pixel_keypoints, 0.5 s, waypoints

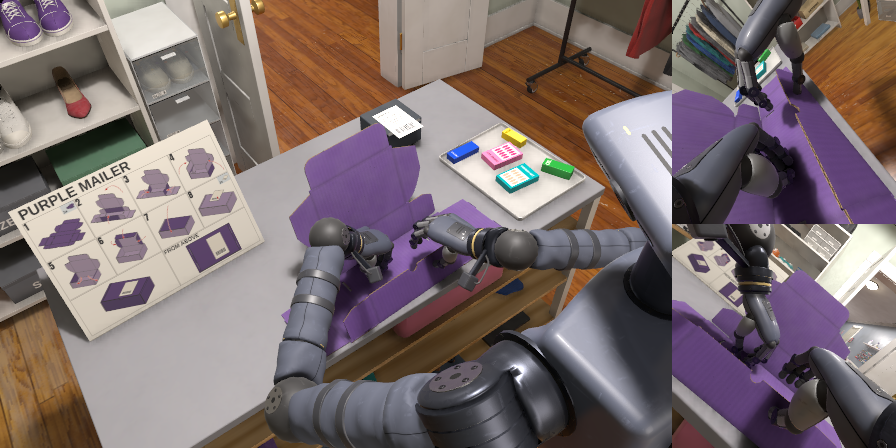R 187 59 1195, -23 41 88, -68 -72 15, 43, tips 14 18 125, 21 75 126, 4 75 126, -13 75 122, -28 77 109. L 83 100 1230, 3 62 78, -76 52 -39, 4, tips 15 -38 124, 21 -56 125, 4 -57 125, -12 -57 122, -28 -59 109. Base. Camera 988, -8 -68 -73

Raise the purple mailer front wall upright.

R599500528589551524574529524t503511498i500499500 L538523506533581503543568506t500500501i501493502m500500500r500500500l500500500 B500500501
